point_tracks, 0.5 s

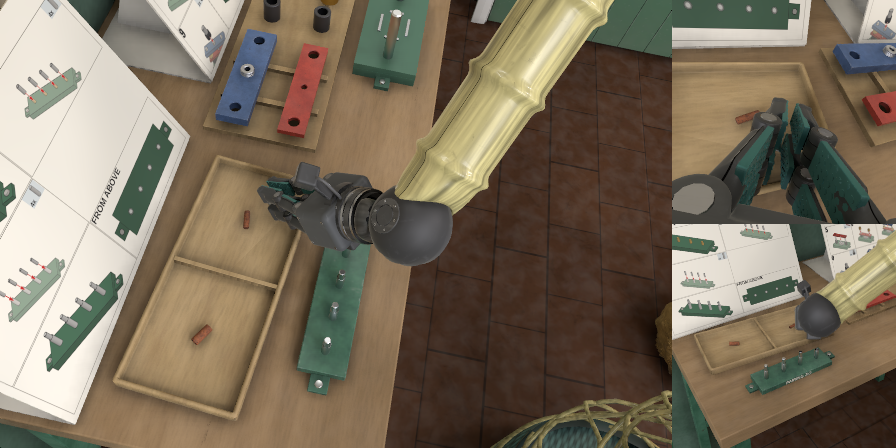R -74 -32 832, -66 -14 74, 63 -64 44, 7. Camera 755, 9 -50 -86
0: (339.5, 210.0, 0.743)
1: (272.2, 204.9, 0.826)
2: (285.8, 192.2, 0.838)

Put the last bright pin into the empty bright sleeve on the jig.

0: (322.1, 182.5, 0.687)
1: (290.4, 206.8, 0.798)
2: (299.3, 194.4, 0.803)
